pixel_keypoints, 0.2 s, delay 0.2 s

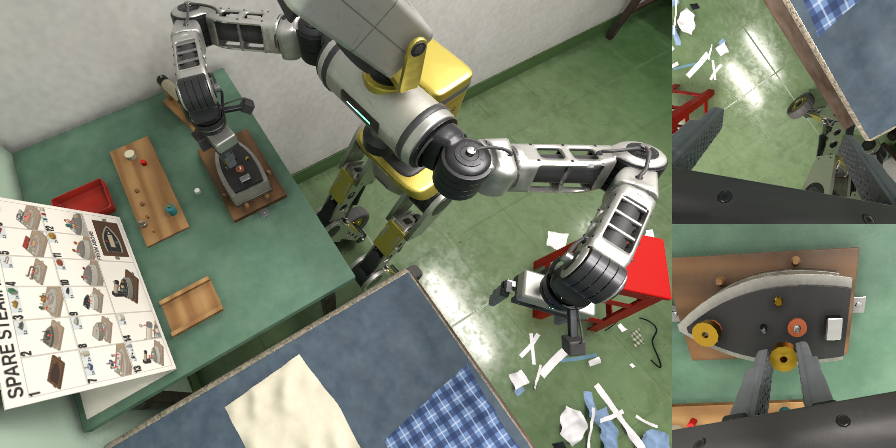R -258 -156 898, 1 43 90, 65 68 -33, 24. L 358 160 711, 1 43 90, -95 -26 14, 110. Base. Camera 863, -1 -43 -90

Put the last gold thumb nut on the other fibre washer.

R385354501397401496403407505 L721600500 B500500500
